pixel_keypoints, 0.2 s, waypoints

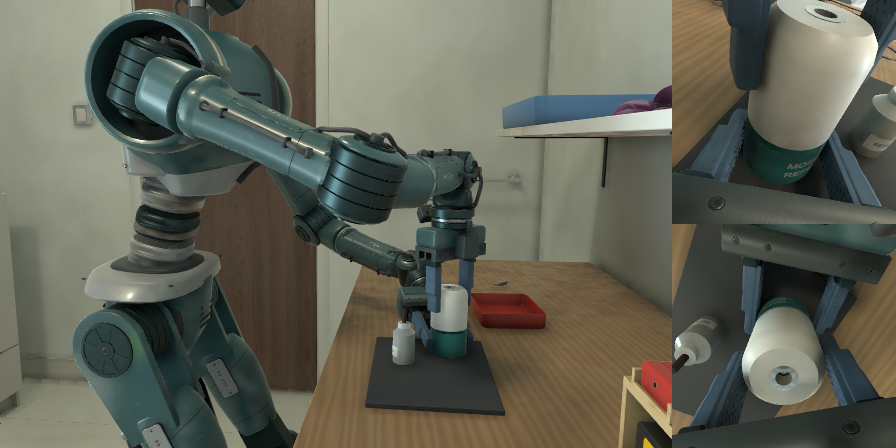R 183 124 920, 0 99 14, 83 -8 55, 57. L 182 186 932, 15 46 -87, -99 2 -16, 57. Base. Camera 1129, 0 -99 -14

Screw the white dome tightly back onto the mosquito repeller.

R614504501584614525639614480 L589605499590671501629667499 B500500500
